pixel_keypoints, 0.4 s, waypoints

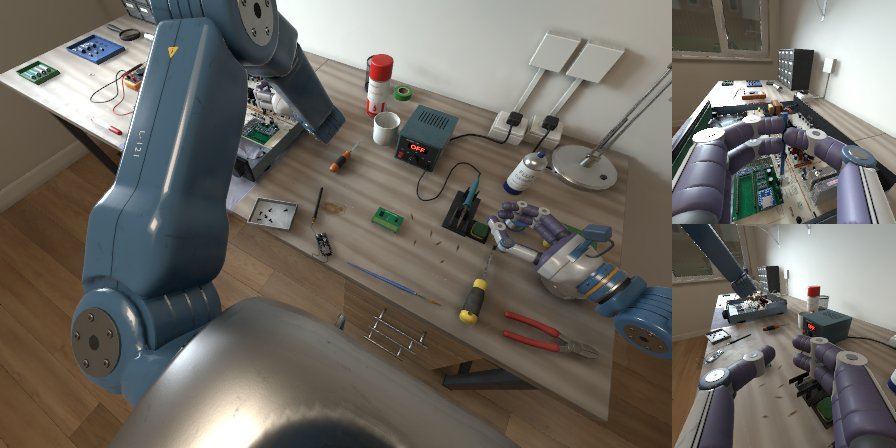R 302 -12 502, -55 -61 57, 83 -49 28, 19, tips 0 -18 145, 12 17 147, -12 18 147. L -175 -356 708, -64 -59 49, 76 -55 33, 0, tips 0 9 130, 12 -7 131, -12 -7 131. Camera 607, -1 -52 -86

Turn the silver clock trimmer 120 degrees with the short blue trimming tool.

R732557501656498499672481502t500499500i500501499m500501500 L430304591401288570396294568t500487490i500511494m500511494
